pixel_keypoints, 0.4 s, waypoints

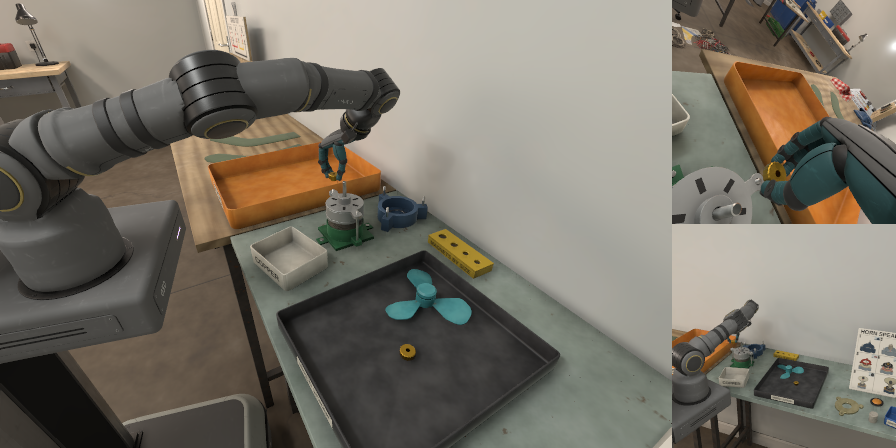R -5 -115 772, 3 84 54, -76 -33 56, 16, tips 13 23 105, 18 53 106, 4 52 105. Camera 467, -3 -83 -55

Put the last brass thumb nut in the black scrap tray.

R504349363508440378503434375t501510497i500492497m500498499
